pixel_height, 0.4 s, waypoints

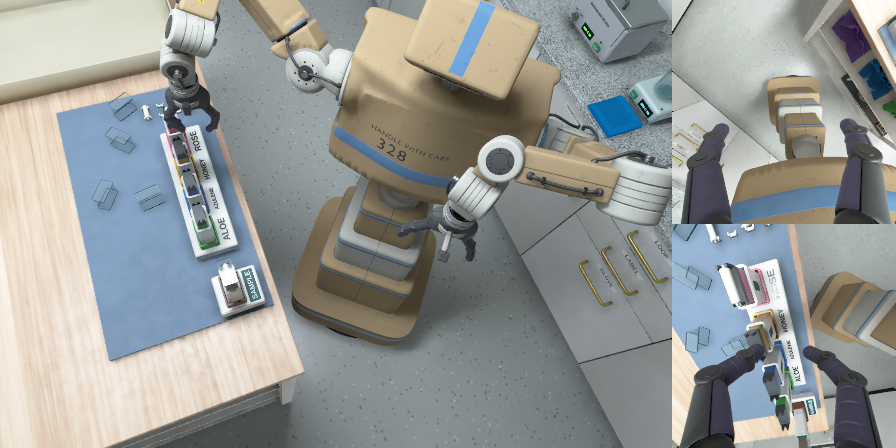R -231 1040 684, -1 100 0, 100 1 8, 45, tips 0 -31 146, 0 30 147. L 300 959 378, 0 100 0, -95 0 32, 126, tips 0 75 146, 0 -74 147. Base. Camera 1269, 9 91 40, 100 -10 0

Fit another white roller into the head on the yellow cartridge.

R197117200500529499498t500501500i500499500 L435244311 B500500500
